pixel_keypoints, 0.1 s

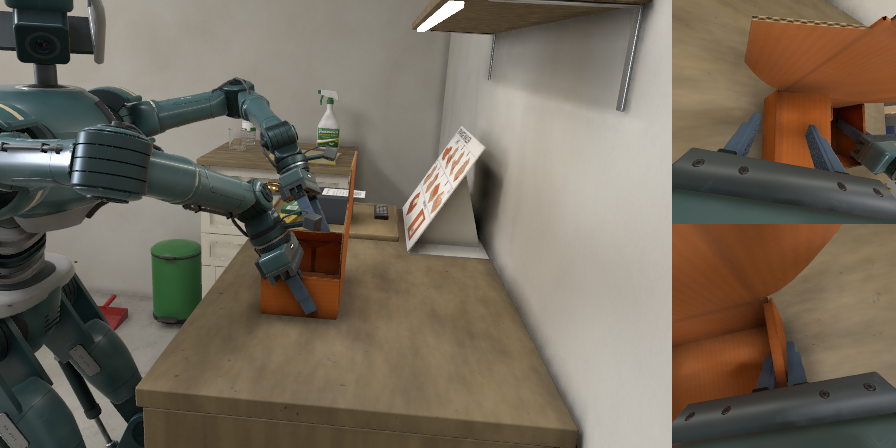R -47 140 1028, 47 86 21, -7 27 -96, 9. L -35 7 1211, 40 90 -14, -23 -5 -97, 64. Base. Camera 449, 5 -96 -28

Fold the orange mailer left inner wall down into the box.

R438534501472617499472625504 L460430495477507494488509499 B500500500
